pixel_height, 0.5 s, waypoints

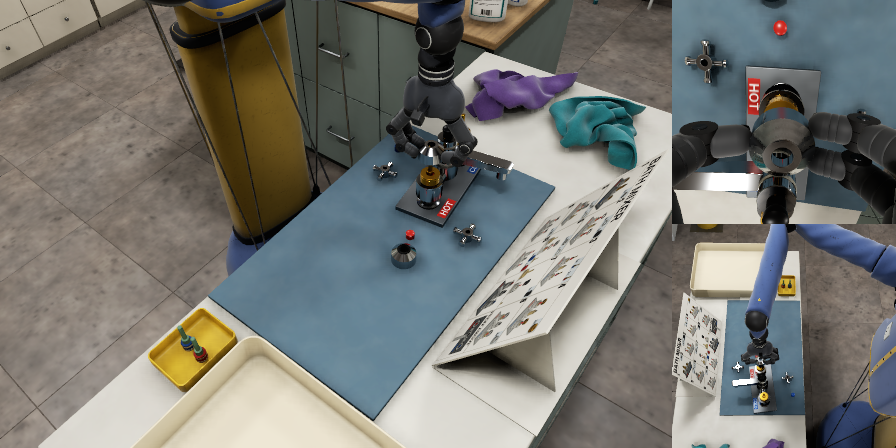R 130 734 828, 0 100 0, -84 0 54, 41, tips 0 -36 159, 15 27 160, -15 29 160. Camera 885, -5 74 67, 100 7 0

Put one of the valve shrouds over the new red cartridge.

R427167117500502499486t500503499i500498499m500496498
